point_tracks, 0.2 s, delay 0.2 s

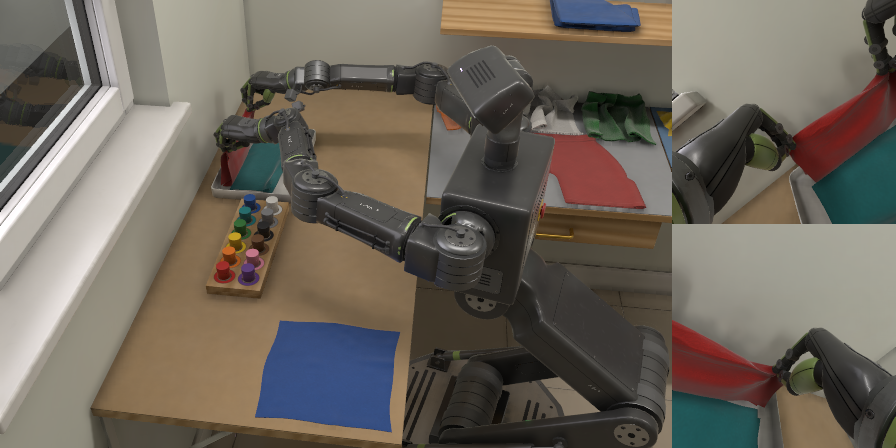R -231 -317 2044, -48 59 66, -81 -59 -6, 0, tips 13 42 122, 23 45 124, 7 55 123, -10 43 56, -22 42 51. L -267 -190 1890, -43 55 72, 81 58 5, 0, tips 14 -45 121, 24 -43 123, 5 -54 123, -10 -43 56, -22 -42 51. Base. Camera 1141, -1 -78 -62
0: (268.2, 73.7, 1.965)
1: (252.6, 107.7, 2.044)
2: (246.6, 103.3, 2.043)
3: (0.013, 0.042, 0.122)
4: (0.023, 0.045, 0.124)
5: (0.007, 0.055, 0.123)
6: (-0.010, 0.043, 0.056)
7: (-0.022, 0.042, 0.051)
10: (244.8, 115.5, 1.804)
11: (231.3, 149.1, 1.890)
12: (224.8, 144.4, 1.889)
13: (0.014, -0.045, 0.121)
14: (0.024, -0.043, 0.123)
15: (0.005, -0.054, 0.123)
16: (-0.010, -0.043, 0.056)
17: (-0.022, -0.042, 0.051)
base: (0.000, 0.000, 0.000)

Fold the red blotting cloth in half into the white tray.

0: (276.4, 78.2, 1.970)
1: (260.5, 112.0, 2.049)
2: (254.5, 107.6, 2.048)
3: (0.018, 0.063, 0.112)
4: (0.018, 0.033, 0.118)
5: (0.006, 0.047, 0.119)
6: (-0.010, 0.043, 0.055)
7: (-0.021, 0.042, 0.051)
10: (253.8, 120.5, 1.808)
11: (240.1, 154.0, 1.894)
12: (233.6, 149.4, 1.893)
13: (0.018, -0.061, 0.113)
14: (0.019, -0.035, 0.119)
15: (0.005, -0.048, 0.120)
17: (-0.021, -0.041, 0.051)
